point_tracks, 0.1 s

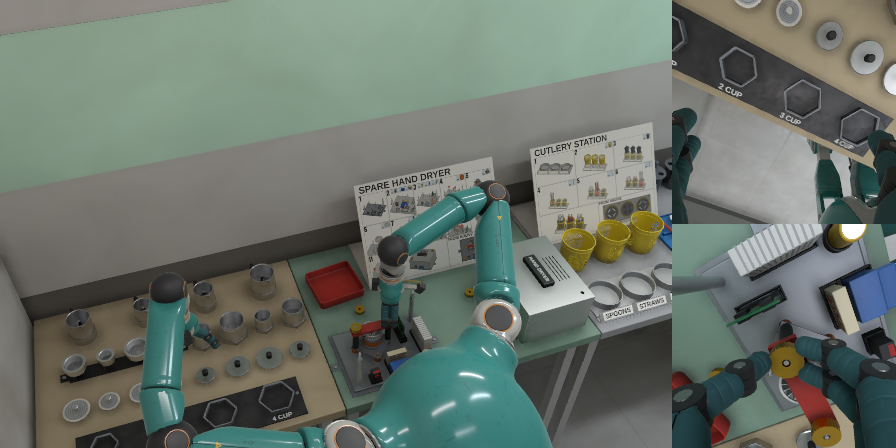R 134 233 1772, 1 73 68, -8 68 -73, 18, tips 0 -18 145, 12 16 146, -12 18 146. L -328 303 1539, 1 74 68, 74 -46 49, 126, tips 0 75 145, 12 -74 147, -12 -74 147. Base. Camera 2346, -1 -74 -68
0: (390.0, 283.2, 1.690)
1: (388.2, 309.3, 1.785)
2: (387.9, 321.0, 1.758)
3: (0.000, -0.018, 0.145)
4: (0.012, 0.016, 0.146)
5: (-0.012, 0.018, 0.146)
10: (177.0, 326.3, 1.458)
11: (213.2, 342.9, 1.575)
12: (157.1, 380.1, 1.503)
13: (0.000, 0.075, 0.145)
14: (0.012, -0.074, 0.147)
15: (-0.012, -0.074, 0.147)
base: (0.000, 0.000, 0.000)

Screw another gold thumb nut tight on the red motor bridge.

0: (390.4, 283.5, 1.689)
1: (390.4, 312.3, 1.778)
2: (386.0, 318.4, 1.764)
3: (0.000, -0.009, 0.141)
4: (0.012, 0.010, 0.144)
5: (-0.012, 0.010, 0.143)
10: (176.9, 326.3, 1.458)
11: (213.2, 342.9, 1.575)
12: (157.1, 380.1, 1.503)
